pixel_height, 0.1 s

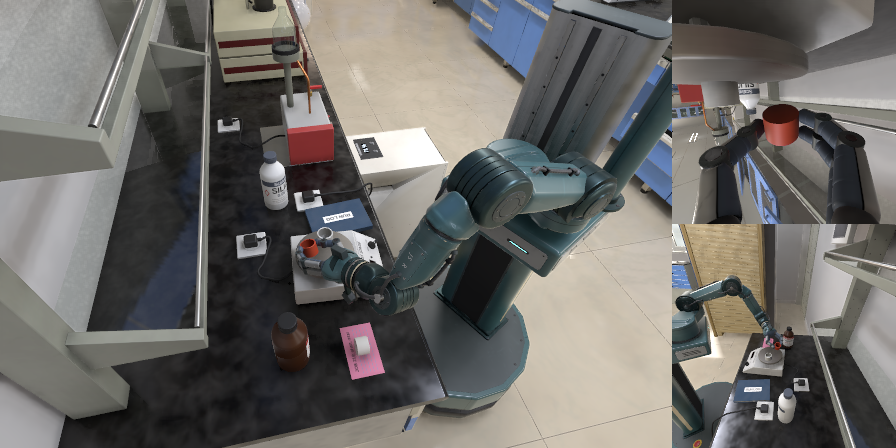R -50 631 515, -67 31 68, -72 -1 -70, 29, tips 0 -24 123, 10 19 123, -10 19 124. Camera 765, 0 73 68, 100 -1 0

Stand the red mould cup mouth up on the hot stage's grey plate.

R309249132501500500497t500501500i500499500m500499500
